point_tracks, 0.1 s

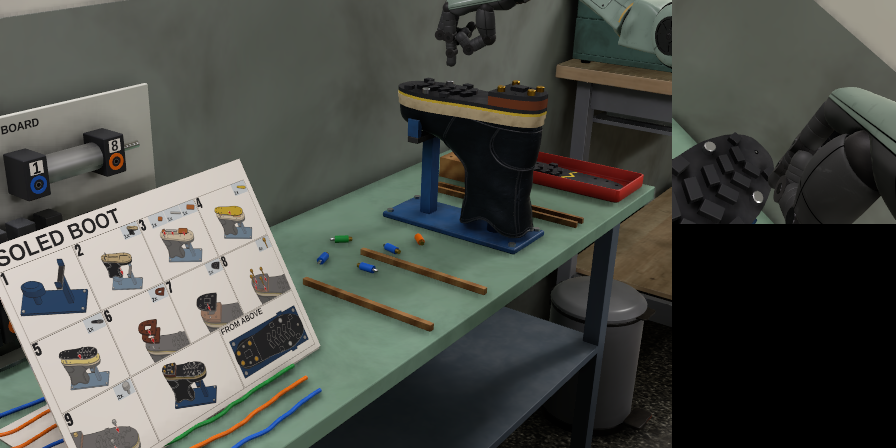R 224 -318 1712, -24 86 46, -89 -38 25, 0, tips 27 52 97, 23 56 148, 8 53 90, -13 48 80. Base. Camera 1453, 0 -93 -38
0: (471.4, -3.8, 1.657)
1: (456.9, 58.9, 1.710)
2: (447.2, 55.4, 1.715)
3: (0.027, 0.052, 0.097)
4: (0.023, 0.056, 0.148)
5: (0.008, 0.053, 0.090)
6: (-0.013, 0.048, 0.080)
base: (0.000, 0.000, 0.000)

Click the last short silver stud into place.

0: (471.4, -4.8, 1.656)
1: (456.9, 57.9, 1.709)
2: (447.3, 54.4, 1.714)
3: (0.028, 0.053, 0.096)
4: (0.023, 0.057, 0.149)
